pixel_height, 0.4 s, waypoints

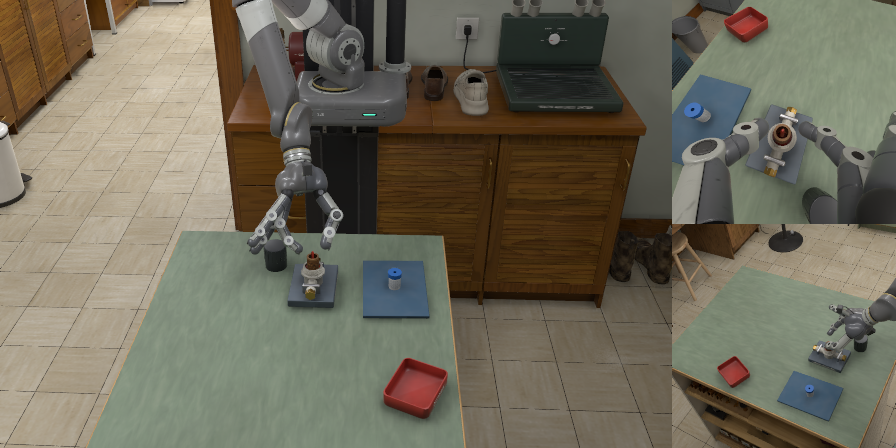R -71 872 1284, 15 71 -69, -98 0 -21, 37, tips 0 -31 176, 30 125 157, 0 29 178, -30 119 162. Camera 996, -1 54 84, 100 2 0

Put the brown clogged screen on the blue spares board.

R311251099500500500489t500506500i500499500m500494500r500505495
